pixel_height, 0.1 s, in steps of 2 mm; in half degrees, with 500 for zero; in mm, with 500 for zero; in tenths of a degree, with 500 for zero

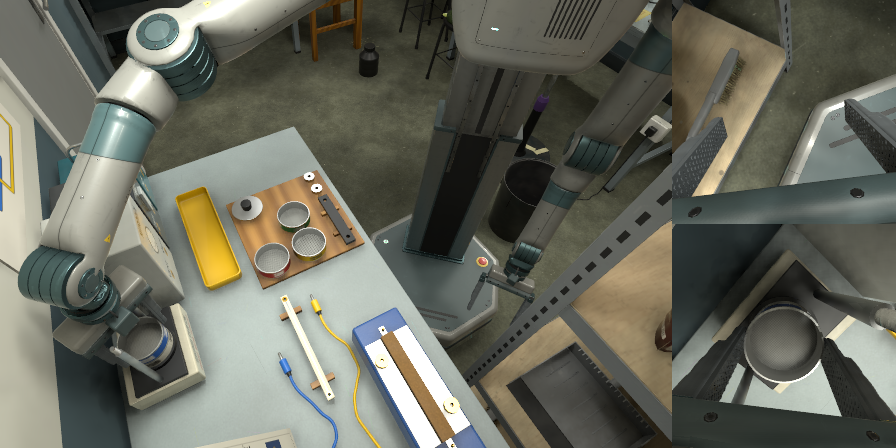R -365 687 232, -6 100 3, 49 0 87, 80. L 486 1208 480, -23 88 -41, -88 -1 47, 128. Base. Camera 1667, -1 82 57, 100 2 0

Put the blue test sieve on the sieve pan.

R140337490500500500490 L490314230500500500500 B500500500
